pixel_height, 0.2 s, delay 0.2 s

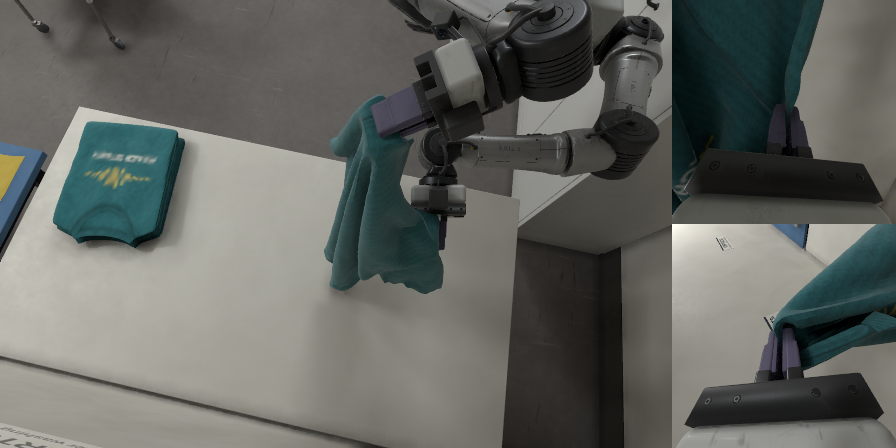R 71 401 266, -87 45 -19, 44 89 9, 3. L 209 722 223, -3 25 -97, 97 -23 -9, 3. Base. Camera 1138, 3 94 34, 100 -3 0

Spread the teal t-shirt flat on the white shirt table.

R357132729499473503497 L463245464502513474497 B500500500
